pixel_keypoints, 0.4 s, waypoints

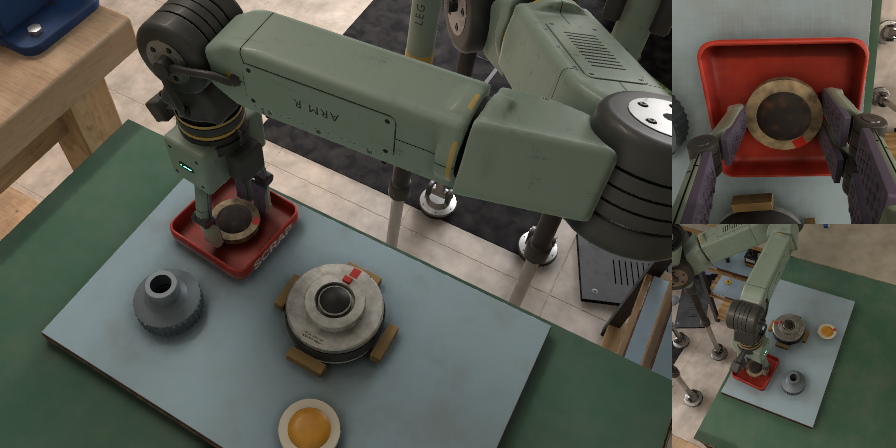R -116 -13 744, 0 57 82, 60 -66 46, 55. Camera 652, -1 -57 -82

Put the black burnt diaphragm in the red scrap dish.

R381377502376514504418454500
